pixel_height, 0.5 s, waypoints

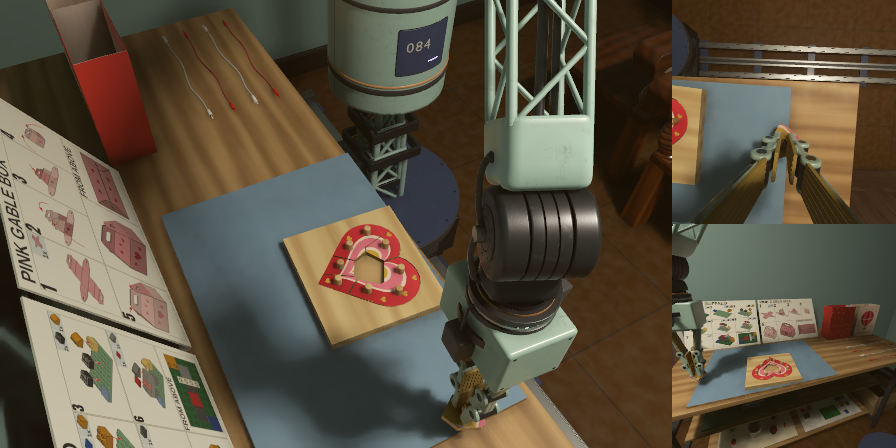R 174 752 342, 0 100 -1, 37 -1 -93, 10. Base. Camera 827, 0 76 65, 100 0 0

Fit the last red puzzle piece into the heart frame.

R422317096501584500490 B500500500
